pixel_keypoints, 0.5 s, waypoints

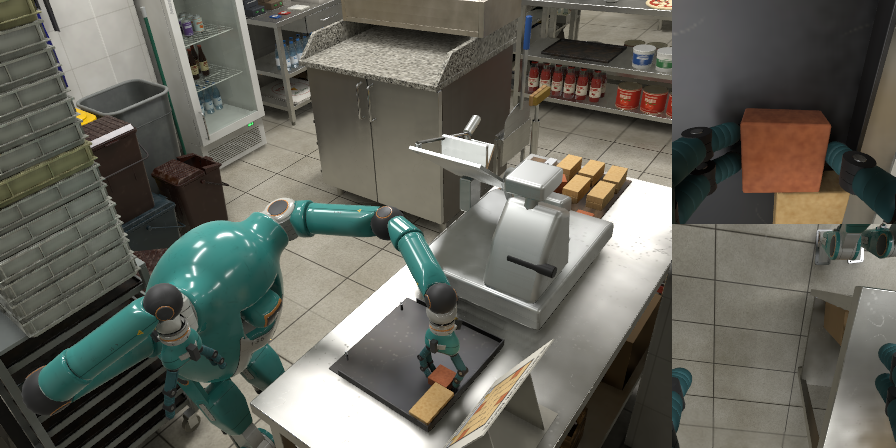R -296 339 1227, 12 82 56, 52 -53 67, 126, tips 0 -75 146, 12 74 147, -12 74 147. L 269 381 1467, 11 89 45, 72 24 -65, 57, tips 0 37 145, 12 -38 146, -12 -37 146. Base. Camera 1190, -12 -82 -56

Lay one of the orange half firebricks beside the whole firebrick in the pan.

R344679500i500500500 L600662502624729487596717495t500500500i500501500m500500500 B500500500
